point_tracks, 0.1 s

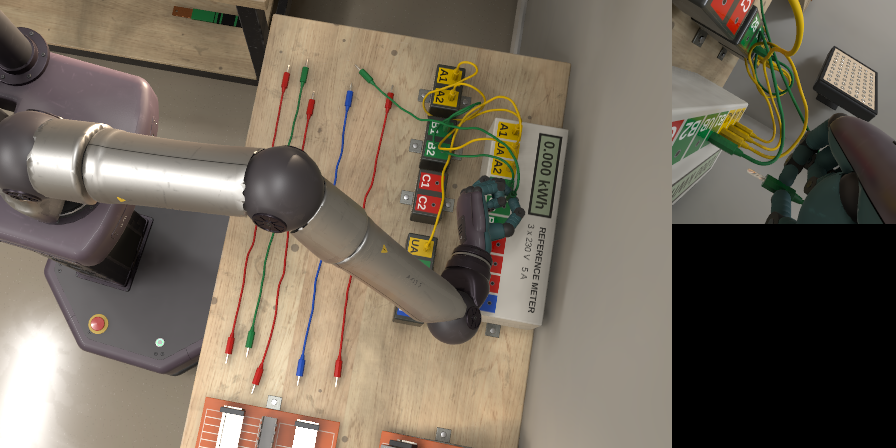R 275 -50 1288, 83 -46 31, -53 -81 24, 0, tips 18 35 107, 19 54 109, 7 45 62, -10 42 56, -22 42 51. Base. Camera 1435, -2 -20 -98
0: (452.4, 226.2, 1.251)
1: (518.3, 195.5, 1.285)
2: (510.6, 185.0, 1.290)
3: (0.018, 0.035, 0.107)
4: (0.019, 0.054, 0.109)
5: (0.007, 0.045, 0.062)
6: (-0.010, 0.042, 0.056)
7: (-0.022, 0.042, 0.051)
base: (0.000, 0.000, 0.000)

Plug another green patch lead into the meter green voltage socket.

0: (452.7, 225.5, 1.258)
1: (519.1, 195.4, 1.290)
2: (511.7, 184.9, 1.295)
3: (0.021, 0.061, 0.087)
4: (0.026, 0.027, 0.084)
5: (0.007, 0.045, 0.063)
6: (-0.011, 0.042, 0.057)
7: (-0.021, 0.041, 0.051)
